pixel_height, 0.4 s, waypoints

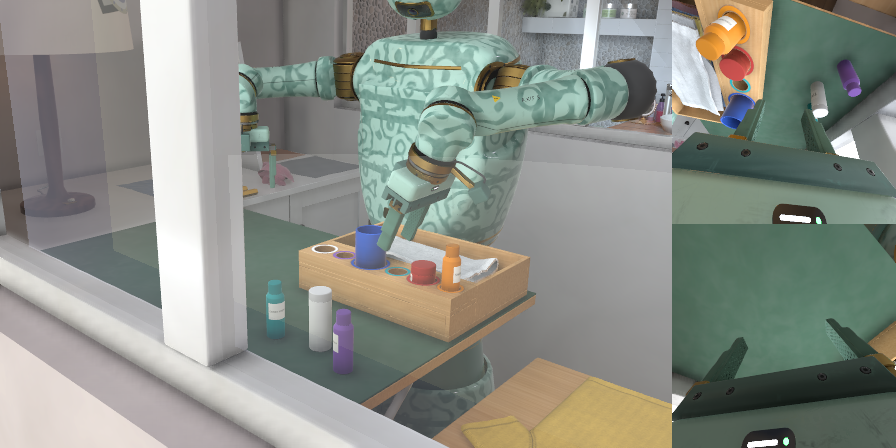R -197 367 1482, 0 100 0, 100 0 9, 110. L 98 337 1021, -29 92 27, -65 1 -76, 52. Base. Camera 517, 0 30 95, 100 -1 0

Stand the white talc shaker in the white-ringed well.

R244181150500500500499 L362246165482503481500 B500500500
